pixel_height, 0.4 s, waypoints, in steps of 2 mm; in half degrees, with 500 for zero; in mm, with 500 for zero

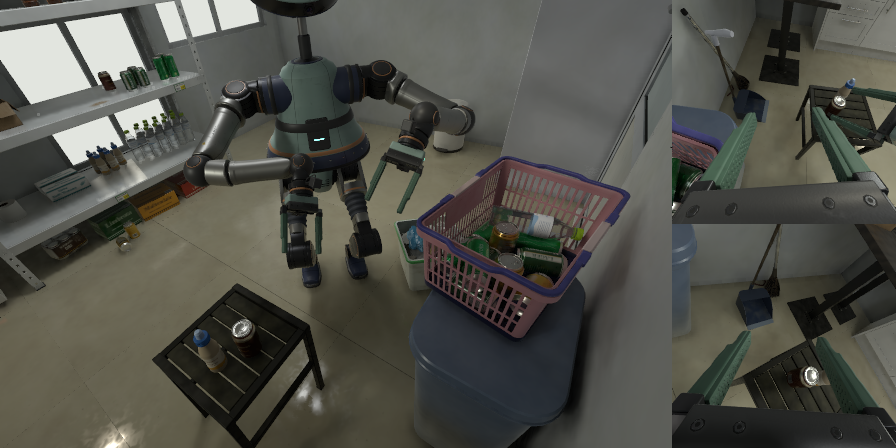R -136 546 580, -2 60 -80, -86 -42 -30, 80. L 74 424 590, -48 57 -66, -86 -20 46, 68. Camera 1297, -6 63 77, 100 9 0

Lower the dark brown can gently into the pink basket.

R278264353509544476500 L346215426479542492500
